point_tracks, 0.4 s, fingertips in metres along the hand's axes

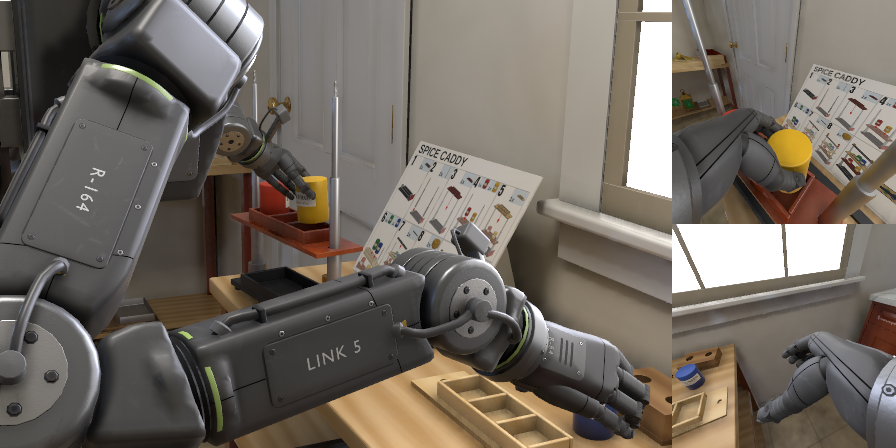R 205 142 732, 19 52 83, 96 8 -27, 72, tips 13 -3 105, 18 81 106, 3 82 105, -11 82 102, -24 83 89. L -44 -59 1447, 68 70 20, 3 24 -97, 48, tips 13 -8 105, 18 -69 105, 3 -69 106, -11 -64 102, -23 -64 92. Base. Camera 526, 1 -97 -24
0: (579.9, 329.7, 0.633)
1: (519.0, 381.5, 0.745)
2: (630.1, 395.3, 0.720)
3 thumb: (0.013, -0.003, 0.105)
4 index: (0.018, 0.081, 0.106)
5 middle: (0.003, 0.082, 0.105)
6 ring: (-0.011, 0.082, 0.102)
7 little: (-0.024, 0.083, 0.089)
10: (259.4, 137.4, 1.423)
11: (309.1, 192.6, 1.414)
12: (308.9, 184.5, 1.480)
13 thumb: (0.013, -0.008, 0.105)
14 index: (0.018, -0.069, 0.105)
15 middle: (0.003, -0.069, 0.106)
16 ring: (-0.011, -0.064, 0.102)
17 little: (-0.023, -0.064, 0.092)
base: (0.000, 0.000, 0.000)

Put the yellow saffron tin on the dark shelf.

0: (580.1, 329.8, 0.633)
1: (518.9, 381.4, 0.745)
2: (630.2, 395.3, 0.720)
3 thumb: (0.013, -0.004, 0.105)
5 middle: (0.003, 0.081, 0.105)
10: (261.8, 152.5, 1.430)
11: (308.7, 208.8, 1.429)
12: (308.6, 201.8, 1.481)
13 thumb: (0.014, -0.031, 0.101)
14 index: (0.018, -0.057, 0.104)
15 middle: (0.004, -0.061, 0.104)
16 ring: (-0.010, -0.062, 0.102)
